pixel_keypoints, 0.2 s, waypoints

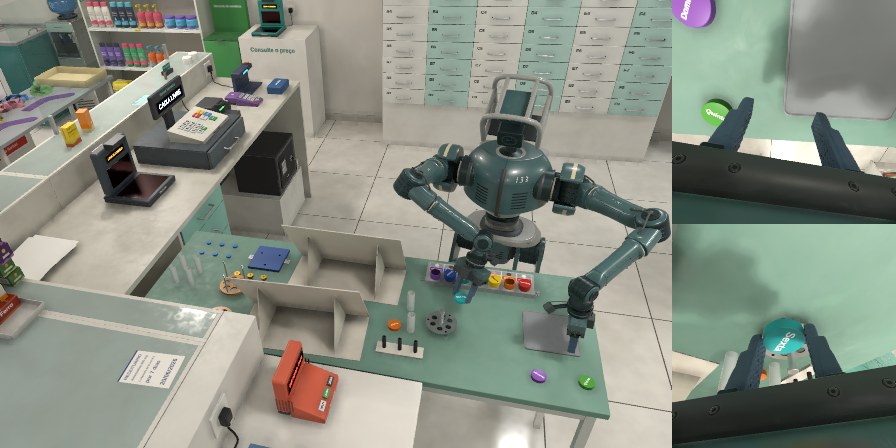R 423 240 1741, -24 90 37, 63 44 -64, 43. L 718 352 1577, 11 81 58, 40 -57 72, 64. Base. Camera 1335, -6 -80 -60

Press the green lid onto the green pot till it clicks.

R638544522620582522631595526 L751652473744678475742711473 B500500500
